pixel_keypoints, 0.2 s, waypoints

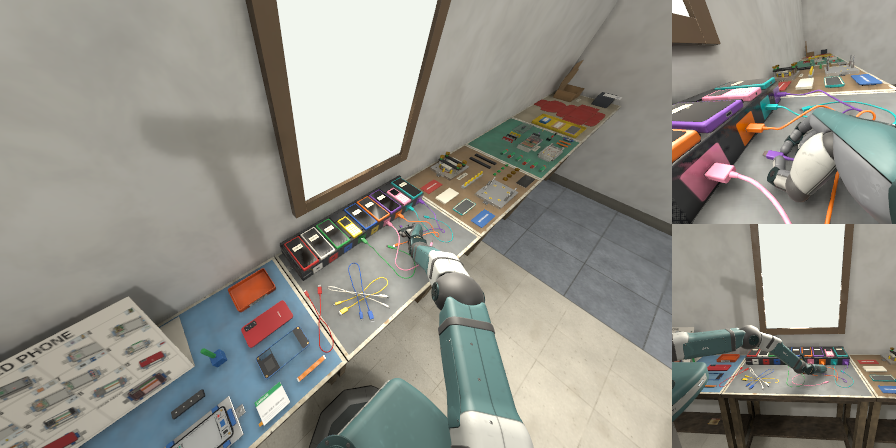R 317 24 1062, -42 -8 90, 83 -44 34, 3, tips 20 34 107, 19 56 107, 6 46 64. Base. Head 52 50. Camera 825, 0 -64 -77

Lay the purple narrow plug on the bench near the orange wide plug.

R584513506564510507565508503t500519488i504483488m501500499 B500500500 E499500
